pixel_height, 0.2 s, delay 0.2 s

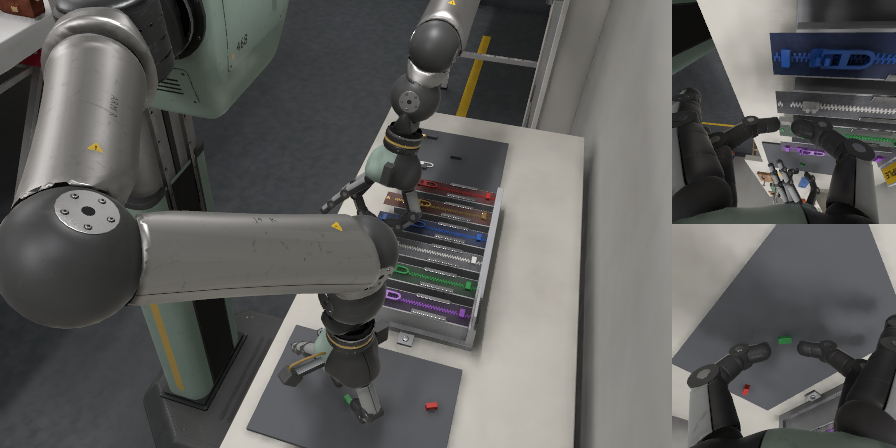R 14 733 445, -1 100 3, -55 -3 84, 26, tips 0 -23 129, 23 103 129, 0 21 130, -23 103 129. L 71 682 748, -21 96 -20, 90 12 -41, 10, tips 0 17 129, 23 -91 138, 0 -11 131, -23 -92 137. Base. Camera 761, 0 67 74, 100 0 0

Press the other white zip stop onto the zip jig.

R346395029500500500499t500500500i500500500m500500500r500501500 L397204091525442495490t500498499i500501501m500504499r500501501 B500500500
